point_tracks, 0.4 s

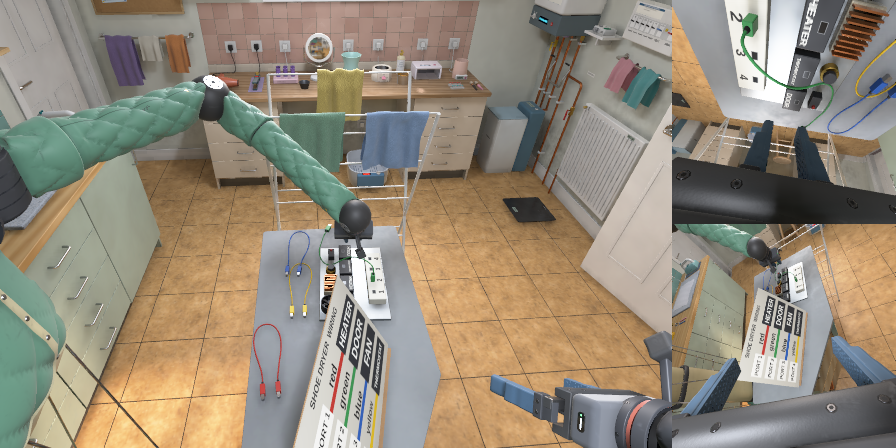R 259 209 503, -32 6 95, 94 16 31, 110. L 52 47 1242, 1 32 95, -100 -1 1, 27. Base. Camera 1837, 1 -78 -63
0: (635.0, 427.0, 0.390)
1: (496.0, 384.7, 0.483)
2: (575.5, 387.8, 0.523)
10: (352.8, 225.9, 1.128)
11: (344.1, 237.8, 1.242)
12: (358.9, 238.0, 1.241)
base: (0.000, 0.000, 0.000)

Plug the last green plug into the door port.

0: (635.1, 427.3, 0.390)
1: (496.2, 384.9, 0.483)
2: (575.6, 388.0, 0.523)
10: (332.4, 218.7, 1.216)
11: (328.0, 224.7, 1.336)
12: (342.6, 225.8, 1.331)
